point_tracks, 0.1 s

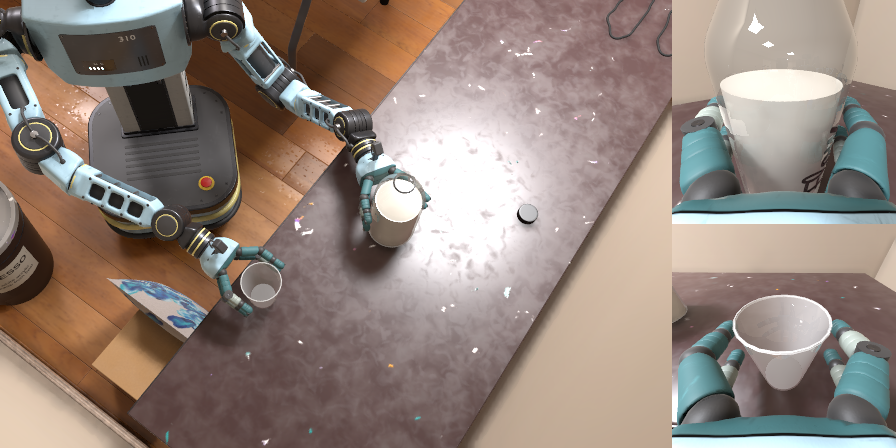R -151 128 1430, 80 60 7, -54 76 -35, 95, tips 19 -56 131, 19 55 131, -19 56 131, -19 -56 131. L 123 -27 1476, 39 86 -33, -92 34 -20, 112, tips 19 66 131, 19 -66 131, -19 -66 131, -19 66 131. Camera 1434, 5 -39 -92
0: (211.6, 251.1, 1.422)
1: (276.2, 264.0, 1.451)
2: (243.3, 309.4, 1.410)
3: (0.019, -0.056, 0.131)
4: (0.019, 0.055, 0.131)
5: (-0.019, 0.056, 0.131)
6: (-0.019, -0.056, 0.131)
10: (370.6, 162.0, 1.516)
11: (365.6, 220.7, 1.463)
12: (422.6, 199.1, 1.489)
13: (0.019, 0.066, 0.131)
14: (0.019, -0.066, 0.131)
15: (-0.019, -0.066, 0.131)
16: (-0.019, 0.066, 0.131)

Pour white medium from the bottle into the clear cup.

0: (211.8, 250.7, 1.422)
1: (276.5, 263.5, 1.451)
2: (243.3, 309.2, 1.410)
4: (0.019, 0.056, 0.131)
10: (370.7, 162.0, 1.516)
11: (365.6, 220.7, 1.463)
12: (422.7, 199.1, 1.489)
14: (0.019, -0.065, 0.131)
15: (-0.019, -0.067, 0.131)
